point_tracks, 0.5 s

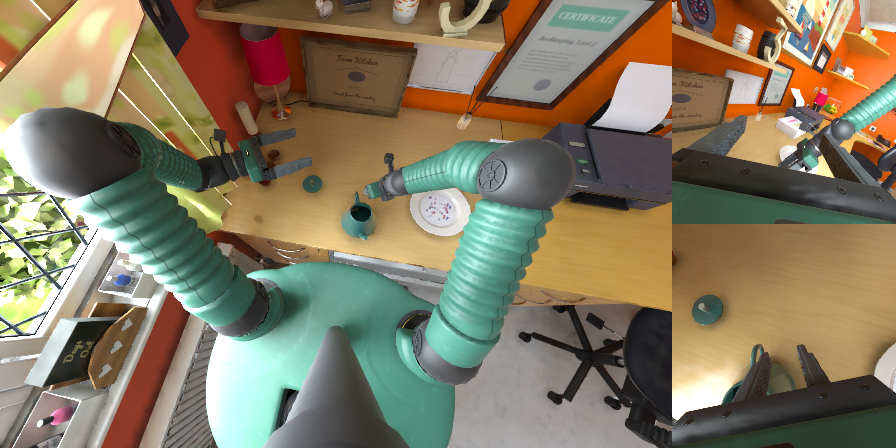R 137 -128 840, -16 -6 98, 93 -34 13, 41. L -99 -205 597, 91 -35 23, 42 78 -46, 110. Camera 870, 0 -36 -93
0: (383.6, 185.7, 0.722)
1: (364.2, 191.5, 0.836)
2: (379.0, 186.4, 0.844)
10: (253.3, 158.8, 0.570)
11: (306.7, 162.1, 0.567)
12: (290.1, 131.5, 0.627)

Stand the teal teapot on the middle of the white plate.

0: (361.1, 189.4, 0.756)
1: (347.0, 191.1, 0.873)
2: (363.9, 189.0, 0.877)
10: (253.0, 158.8, 0.570)
11: (306.3, 162.1, 0.567)
12: (289.8, 131.4, 0.627)
